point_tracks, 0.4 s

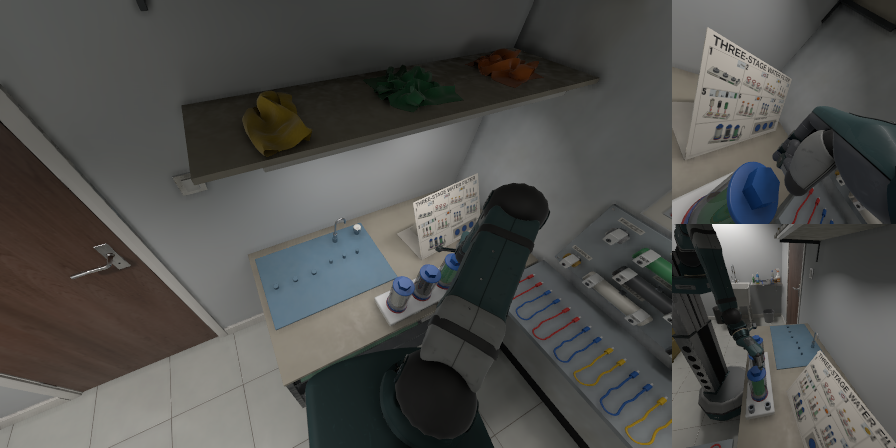R 488 99 1028, 15 47 87, 53 -78 33, 0, tips 21 44 80, 17 46 124, 6 44 74. Base. Head -10 49. Camera 1077, 0 -66 -75
0: (468.0, 234.9, 0.924)
1: (458.2, 250.1, 1.025)
2: (460.1, 246.0, 1.031)
3: (0.021, 0.044, 0.080)
4: (0.017, 0.046, 0.124)
5: (0.006, 0.044, 0.074)
base: (0.000, 0.000, 0.000)
head: (-0.175, 0.854)

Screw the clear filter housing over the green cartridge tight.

0: (465.5, 232.2, 0.924)
1: (459.0, 254.9, 1.003)
2: (459.4, 250.9, 1.015)
3: (0.021, 0.045, 0.081)
4: (0.017, 0.048, 0.125)
